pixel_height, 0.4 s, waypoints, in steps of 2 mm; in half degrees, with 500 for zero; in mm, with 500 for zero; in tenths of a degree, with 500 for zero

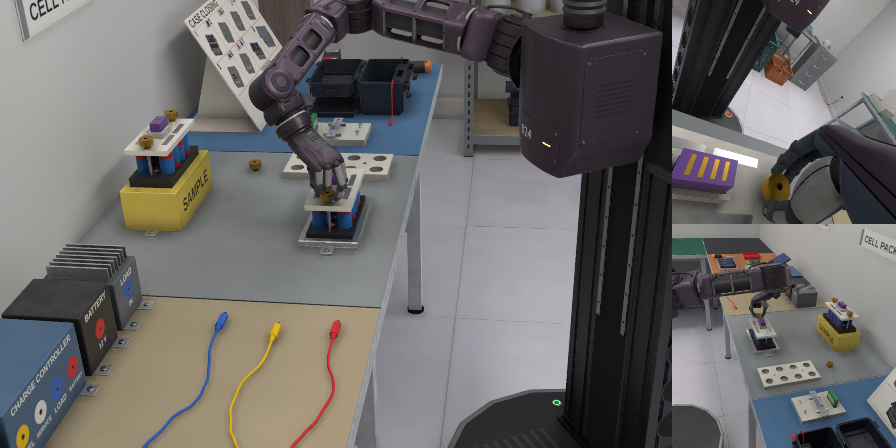R -51 683 1426, 0 100 1, 79 0 -61, 21, tips 11 21 104, 20 54 105, 5 54 105, -8 34 54, -18 33 49. Base. Camera 1562, -3 46 89, 100 5 0

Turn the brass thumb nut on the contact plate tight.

R327192440500601501484t504522492i498487496m499488496r500500497l501501497 B500500500
